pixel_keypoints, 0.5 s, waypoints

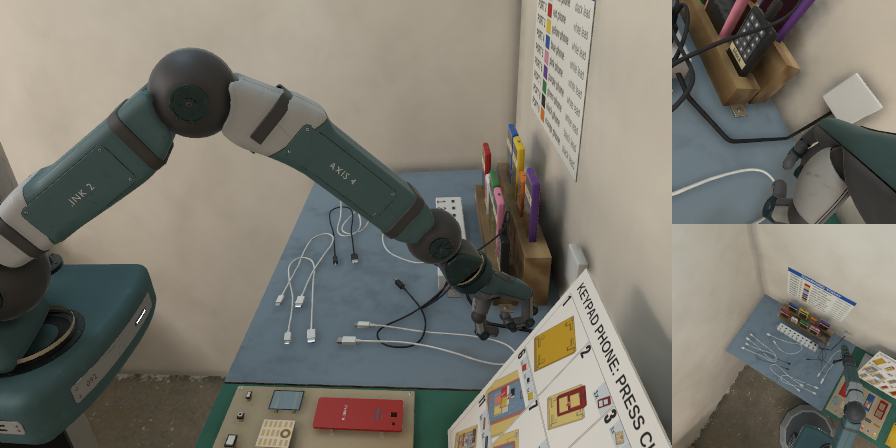R 264 176 842, 13 91 38, 96 -21 17, 8, tips 18 30 106, 18 64 108, 6 44 74. Base. Camera 606, -11 -88 -46

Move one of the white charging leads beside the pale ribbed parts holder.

R672582518666683517678678516t500505498i501494498m500500498 B500500500
